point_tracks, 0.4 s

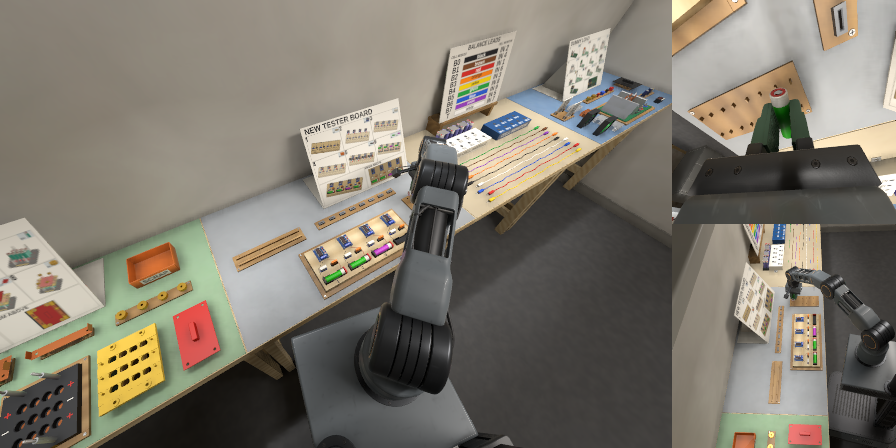R 307 -129 956, 0 60 80, -29 -77 57, 17. Base. Head -19 53. Camera 746, 0 -61 -80
0: (424.9, 164.1, 0.860)
1: (418.1, 192.3, 0.945)
2: (413.5, 185.6, 0.966)
base: (0.000, 0.000, 0.000)
head: (-0.329, 0.921)

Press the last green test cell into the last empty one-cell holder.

0: (423.9, 169.0, 0.828)
1: (414.3, 196.1, 0.918)
2: (415.0, 192.3, 0.929)
